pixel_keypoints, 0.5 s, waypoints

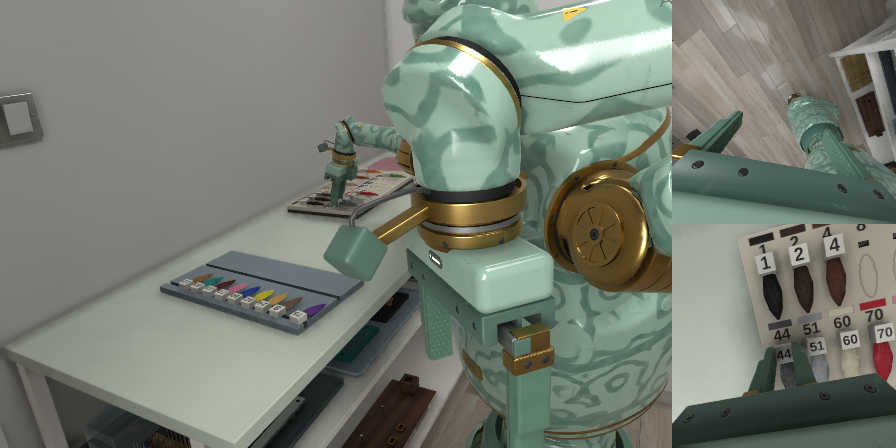R 2 -76 1536, -14 87 47, 50 -35 79, 22. L 100 117 370, 13 93 34, -26 -30 92, 110. Base. Camera 490, -10 -94 -33

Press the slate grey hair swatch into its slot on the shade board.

R505402501498460505501457494 L625502512595665508685823511 B500500500
